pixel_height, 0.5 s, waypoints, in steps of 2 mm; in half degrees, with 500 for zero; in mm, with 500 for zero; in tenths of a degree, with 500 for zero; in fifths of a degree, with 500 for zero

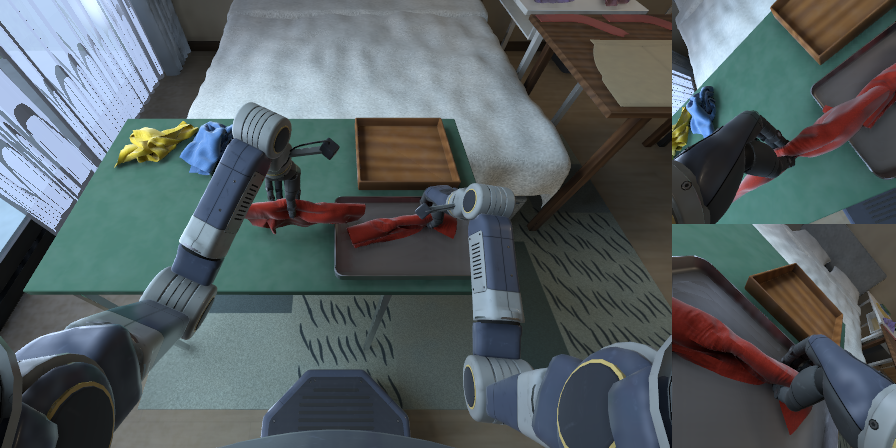R 237 633 440, 0 100 0, -17 0 99, 14, tips 15 31 123, 21 60 124, 4 60 124, -13 58 122, -28 60 109. L -96 535 400, 0 93 -37, 0 -37 -93, 0, tips 15 -35 126, 23 -51 126, 4 -50 125, -13 -48 122, -28 -49 109. Base. Head 0 57. Camera 1452, 0 83 56, 100 0 0

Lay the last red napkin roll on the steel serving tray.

R427217409500500500499t500498501i500498501m500497501r500494500l501495500 L292207459t503472489i497513495m500505498r500501500l500500500 B500500500
